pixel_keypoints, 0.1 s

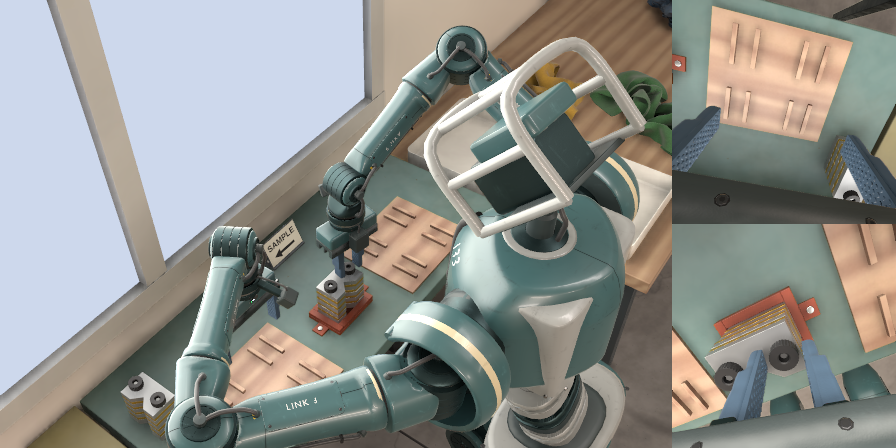R 24 79 1508, 4 71 70, 77 -47 43, 33. L -144 184 1310, 4 72 70, -61 57 -55, 110. Base. Camera 1220, -4 -71 -70

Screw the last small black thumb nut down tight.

R509493500506574496517546504 L405592500
